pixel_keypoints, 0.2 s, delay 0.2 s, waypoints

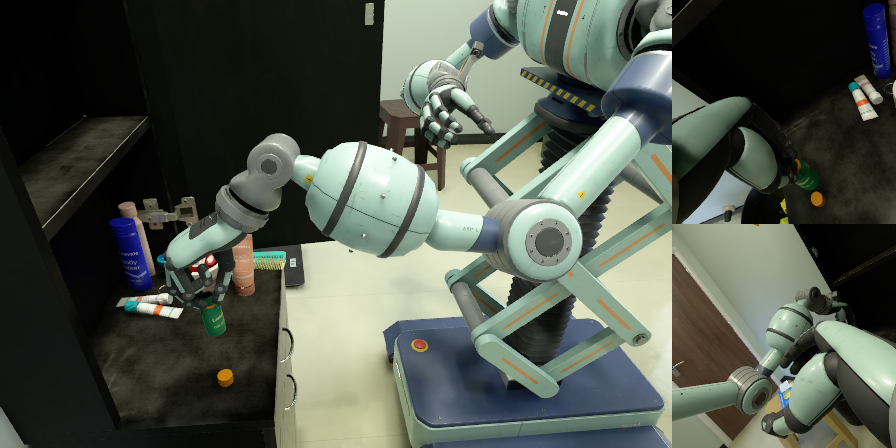R 215 -151 702, 41 70 -58, -87 10 -49, 60, tips 15 10 124, 21 84 126, 4 84 125, -12 85 122. L -174 98 597, 0 86 51, 98 -10 17, 6, tips 14 -35 124, 25 -57 126, 6 -55 125, -10 -43 56. Camera 540, 0 -86 -52

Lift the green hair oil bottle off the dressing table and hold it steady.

R569275440629318402579327420t500499500i500500500m500500500r500501500 L411414473428538474413540478t502486495i498510496m500505497r500500500
